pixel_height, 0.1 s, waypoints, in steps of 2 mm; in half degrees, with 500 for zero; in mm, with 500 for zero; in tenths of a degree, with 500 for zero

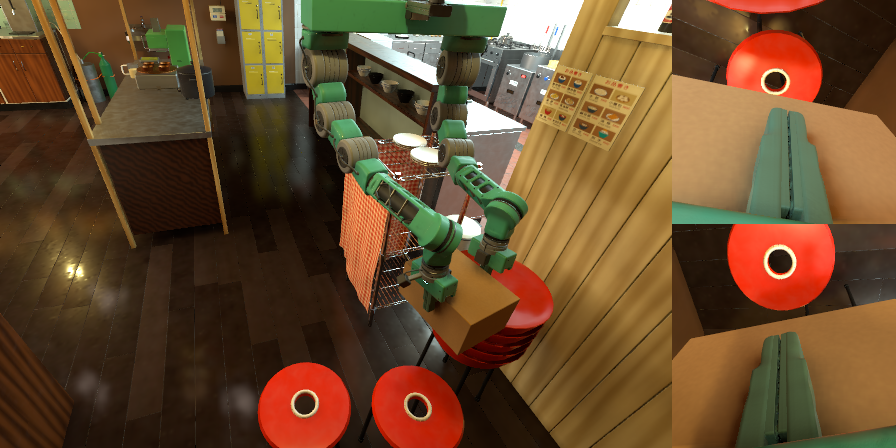R 281 691 570, 10 99 -6, -49 10 87, 0. L 455 692 668, 0 99 -12, 49 -11 -86, 0. Base. Camera 1605, 3 60 80, 100 -6 0

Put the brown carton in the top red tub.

R428308457500499499501 L478284458500499502500 B468601595
